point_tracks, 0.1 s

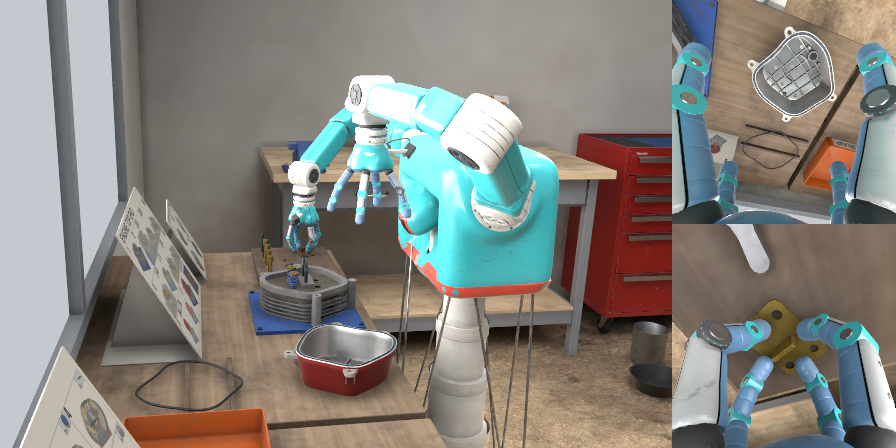R -93 67 2067, -2 96 27, -53 -23 81, 33, tips 0 -23 123, 23 0 123, 0 23 123, -22 0 123. L 62 -28 1362, -2 97 26, 96 9 -25, 126, tips 0 73 123, 73 0 123, 0 -73 123, -73 0 123. Base. Camera 1469, 3 -96 -26
0: (303.0, 205.9, 2.035)
1: (307.3, 249.0, 2.045)
2: (298.1, 244.2, 2.088)
3: (0.000, -0.023, 0.123)
4: (0.023, 0.000, 0.123)
5: (0.000, 0.023, 0.123)
6: (-0.022, 0.000, 0.123)
10: (370.1, 144.9, 1.331)
11: (406.3, 211.5, 1.343)
12: (330.6, 205.0, 1.380)
13: (0.000, 0.073, 0.123)
14: (0.073, 0.000, 0.123)
15: (0.000, -0.073, 0.123)
16: (-0.073, 0.000, 0.123)
base: (0.000, 0.000, 0.000)

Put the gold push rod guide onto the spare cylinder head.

0: (302.8, 205.7, 2.034)
1: (307.0, 248.7, 2.046)
2: (298.2, 244.2, 2.087)
3: (0.000, -0.021, 0.123)
4: (0.020, 0.000, 0.123)
5: (0.000, 0.020, 0.123)
6: (-0.020, 0.000, 0.123)
10: (370.0, 144.8, 1.330)
11: (406.2, 211.4, 1.343)
12: (330.5, 204.9, 1.380)
